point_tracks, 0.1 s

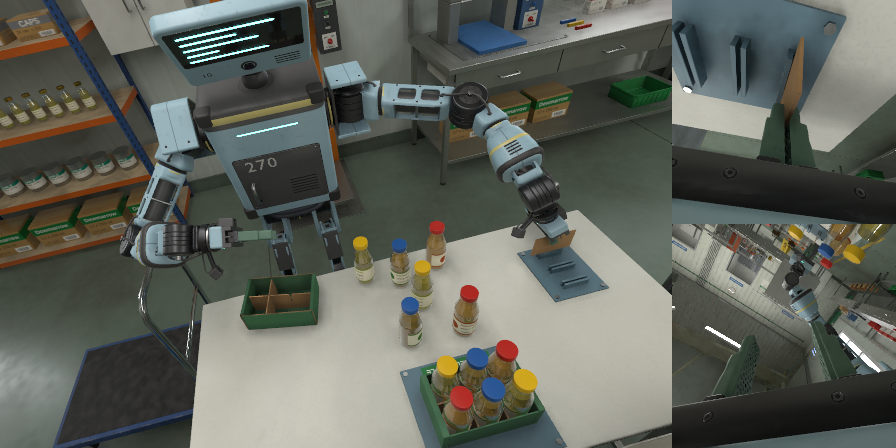R -156 26 839, 100 -6 2, -2 5 100, 53. L 603 42 1004, 54 55 63, -19 -65 73, 2. Base. Camera 878, -15 -72 -68
0: (216.3, 237.1, 0.836)
1: (265.4, 233.8, 0.802)
2: (270.5, 234.3, 0.875)
10: (543.7, 213.4, 0.928)
11: (548.6, 235.2, 1.012)
12: (553.6, 240.7, 0.996)
base: (0.000, 0.000, 0.000)

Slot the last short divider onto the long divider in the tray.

0: (216.3, 237.2, 0.836)
1: (265.4, 233.9, 0.802)
2: (270.5, 234.3, 0.875)
10: (543.6, 208.2, 0.915)
11: (548.1, 231.4, 0.999)
12: (552.7, 236.4, 0.984)
